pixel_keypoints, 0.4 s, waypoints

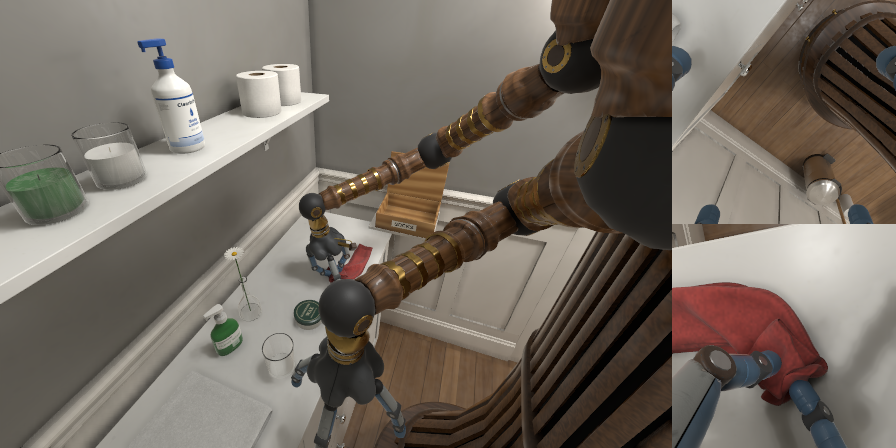R -8 162 1119, 22 76 61, -94 33 -7, 19, tips 0 -17 179, 145 0 159, 0 21 179, -146 0 158. L 18 352 621, 1 82 57, 42 -52 74, 195, tips 0 110 179, 110 0 179, 0 -110 179, -110 0 179. Base. Camera 789, -1 -82 -58

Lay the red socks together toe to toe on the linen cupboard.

R490529501501564499496567500t500508500i502500499m500492500r500500500 L509715500 B500500500
